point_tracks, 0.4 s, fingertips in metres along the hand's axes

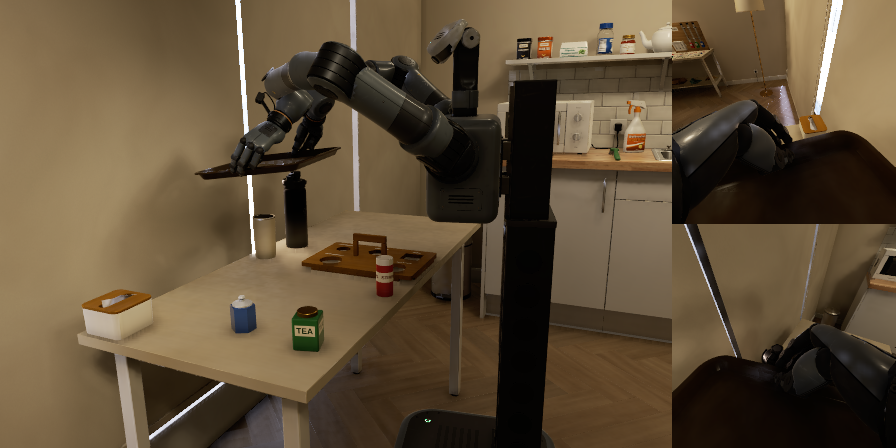R -125 -229 1718, -49 80 33, 29 -21 93, 3, tips 17 38 123, 25 62 125, 6 54 124, -14 43 56. L -238 -138 1356, -48 80 36, 29 -25 93, 3, tips 17 -37 123, 25 -62 125, 6 -52 124, -14 -42 56. Base. Camera 1269, -3 -97 -24
0: (313.3, 116.9, 1.678)
1: (293.7, 150.4, 1.707)
2: (296.3, 149.8, 1.729)
3 thumb: (0.017, 0.038, 0.123)
4 index: (0.025, 0.062, 0.125)
5 middle: (0.006, 0.054, 0.124)
6 ring: (-0.014, 0.043, 0.056)
10: (259.9, 125.5, 1.313)
11: (241.2, 166.6, 1.367)
12: (237.0, 168.1, 1.346)
13 thumb: (0.017, -0.037, 0.123)
14 index: (0.025, -0.062, 0.125)
15 middle: (0.006, -0.052, 0.124)
16 ring: (-0.014, -0.042, 0.056)
base: (0.000, 0.000, 0.000)

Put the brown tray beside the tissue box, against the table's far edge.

0: (311.4, 122.9, 1.669)
1: (291.9, 156.3, 1.701)
2: (294.3, 155.6, 1.720)
3 thumb: (0.020, 0.063, 0.112)
4 index: (0.023, 0.041, 0.116)
5 middle: (0.006, 0.045, 0.119)
10: (255.8, 133.7, 1.308)
11: (236.7, 174.7, 1.361)
12: (232.9, 176.0, 1.342)
13 thumb: (0.020, -0.063, 0.112)
14 index: (0.023, -0.041, 0.116)
15 middle: (0.006, -0.041, 0.119)
16 ring: (-0.014, -0.042, 0.057)
